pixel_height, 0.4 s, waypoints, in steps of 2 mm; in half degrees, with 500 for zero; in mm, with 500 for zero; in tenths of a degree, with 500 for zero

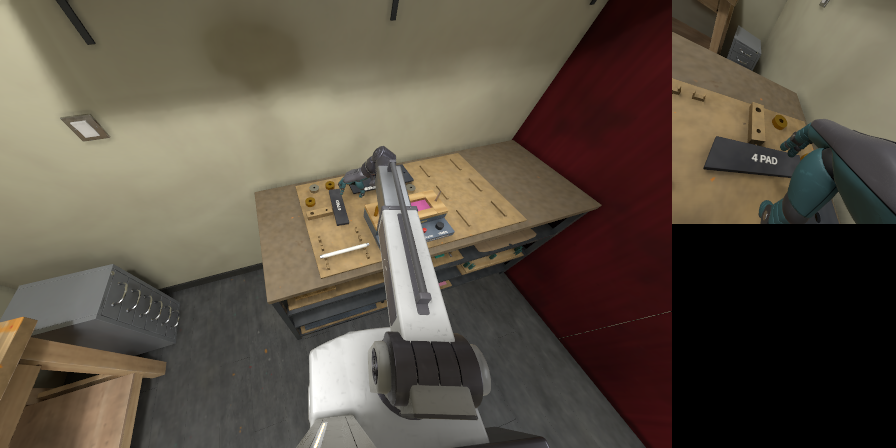R 68 714 709, 1 100 1, -96 1 29, 70, tips 15 5 122, 23 90 123, 6 90 123, -9 31 79, -18 32 70. Base. Camera 1658, 0 80 60, 100 0 0

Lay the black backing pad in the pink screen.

R339193458499468500499t500500500i500499500m500500500r500500500l500500500 B500500500
